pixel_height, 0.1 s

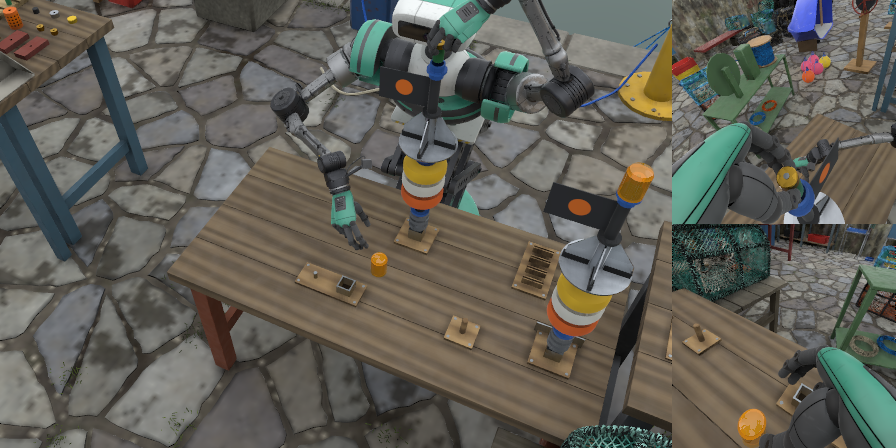R 56 1356 1138, 50 86 -10, -19 0 -98, 67, tips 14 6 125, 24 88 126, 6 88 125, -10 40 66, -21 39 59. L 224 831 1260, -21 93 29, 82 1 57, 19, tips 15 -28 125, 23 -62 125, 7 -62 126, -10 -43 56, -22 -42 51. Base. Camera 1523, -1 76 65, 100 2 0

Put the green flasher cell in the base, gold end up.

R364233166t500500500i500500500m500500500r500500500l500500499 L438049680500500500485t501483495i499507498m499508497r500500500l500500500 B500500500
